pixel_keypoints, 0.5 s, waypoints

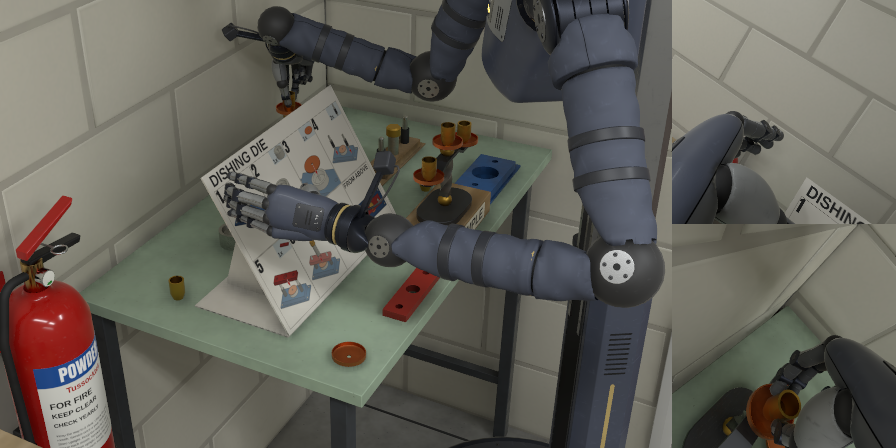R -103 -265 2039, 1 86 52, 23 -51 83, 19, tips 8 30 123, 24 62 124, 6 67 124, -10 41 57, -22 42 51. L -97 -58 1435, -42 -29 86, 89 8 46, 96, tips 15 12 123, 21 -106 124, 4 -106 125, -13 -107 122, -28 -104 102. Base. Camera 989, -2 -86 -51

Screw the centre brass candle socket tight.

R450231500449318499455305502t503496500i499505500m500502500r500500500l501499500 L465473500469445500397434500
